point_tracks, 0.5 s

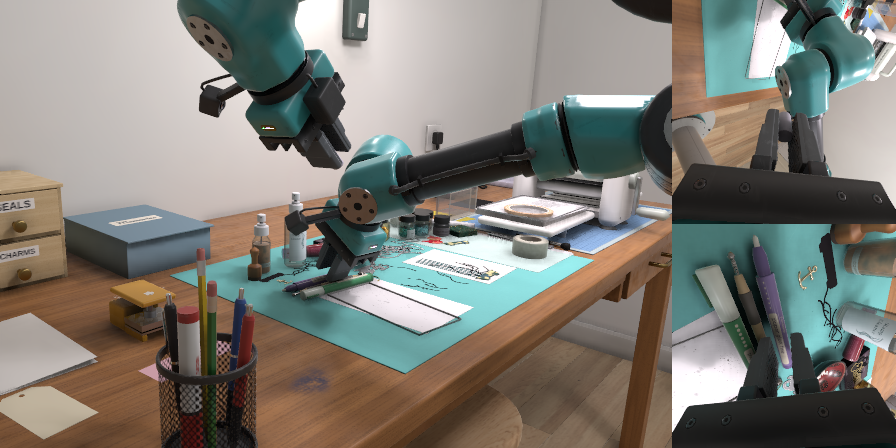R -4 66 935, -35 75 57, -56 -65 51, 17. L -9 -83 667, 43 58 70, 42 -81 41, 14. Camera 322, 3 -97 -24
0: (361.0, 206.9, 0.867)
1: (339.1, 273.7, 0.925)
2: (325.8, 257.4, 0.944)
10: (273.3, 66.6, 0.584)
11: (333.3, 137.2, 0.674)
12: (320.2, 160.3, 0.660)

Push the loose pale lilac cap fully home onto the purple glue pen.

0: (362.3, 203.0, 0.864)
1: (338.4, 268.9, 0.924)
2: (325.1, 251.9, 0.943)
10: (273.3, 66.8, 0.584)
11: (332.2, 139.1, 0.673)
12: (321.3, 158.5, 0.661)
